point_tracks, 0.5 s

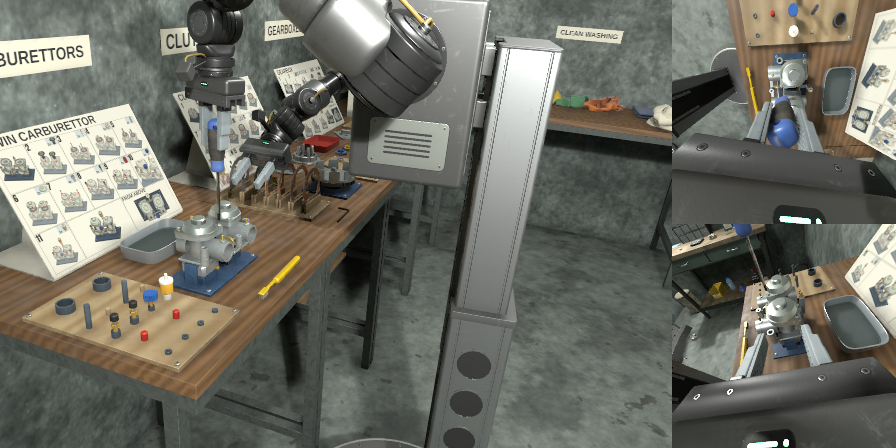R -200 -98 1251, -36 70 -61, -93 -20 32, 48. L -227 -155 1039, -9 93 36, -80 -28 53, 33. Base. Camera 1428, 6 -92 -40
0: (269.3, 146.7, 1.325)
1: (259.6, 182.3, 1.241)
2: (233.3, 177.1, 1.262)
10: (214.0, 74.5, 0.996)
11: (204.2, 137.3, 1.053)
12: (223.3, 143.0, 1.025)
base: (0.000, 0.000, 0.000)

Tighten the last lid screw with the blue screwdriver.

0: (269.5, 146.7, 1.324)
1: (259.8, 182.3, 1.240)
2: (233.5, 177.1, 1.262)
10: (208.0, 62.2, 0.982)
11: (205.3, 129.7, 1.022)
12: (216.0, 129.1, 1.030)
